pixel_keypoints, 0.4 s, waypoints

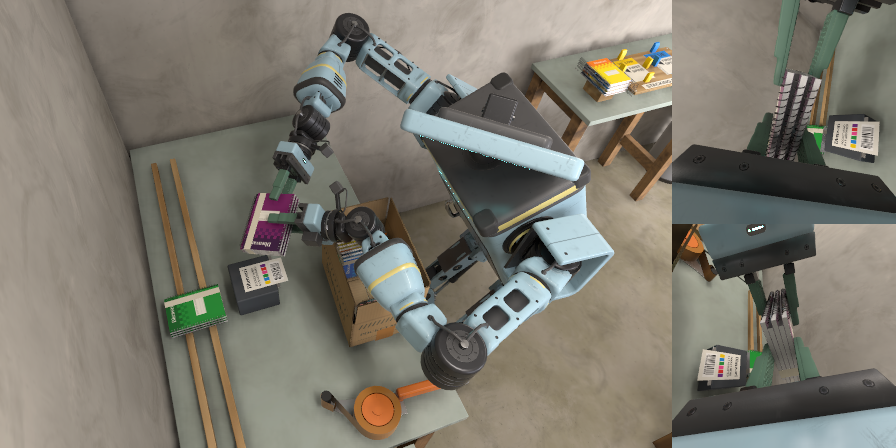R -132 -58 1156, -35 89 -31, -34 -42 -84, 28. L -130 -3 1126, -91 -5 40, 34 44 83, 32. Base. Camera 1211, 3 -61 -79

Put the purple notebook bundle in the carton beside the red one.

R461395499449473512434447485 L490500501443500490440494513 B499500500
